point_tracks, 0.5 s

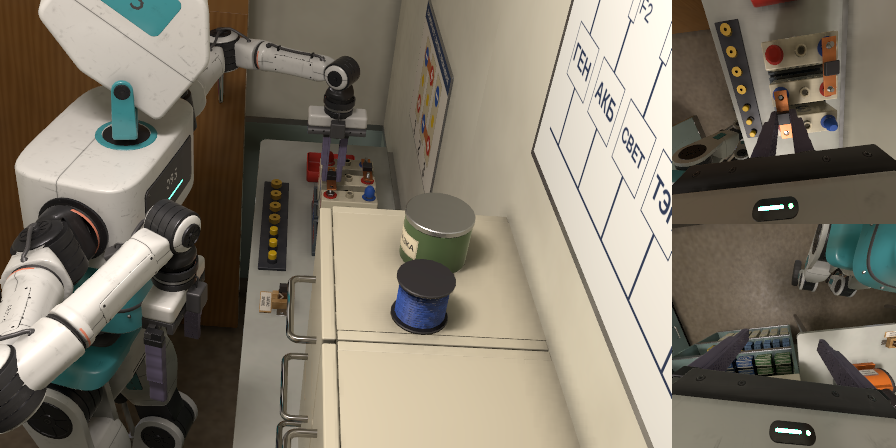R -247 211 1316, -9 80 59, 23 -56 80, 128. L -10 -114 1970, -9 80 59, 100 6 8, 21. Base. Camera 1253, 9 -80 -59
0: (173.7, 301.1, 1.245)
1: (156.4, 393.8, 1.257)
2: (192.4, 327.9, 1.375)
10: (335.4, 128.7, 1.899)
11: (339.5, 174.3, 1.972)
12: (321.7, 173.2, 1.968)
base: (0.000, 0.000, 0.000)

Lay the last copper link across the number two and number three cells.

0: (173.6, 301.1, 1.245)
1: (156.3, 393.8, 1.257)
2: (192.4, 327.9, 1.375)
10: (334.5, 134.5, 1.908)
11: (334.1, 179.5, 1.980)
12: (325.4, 178.9, 1.978)
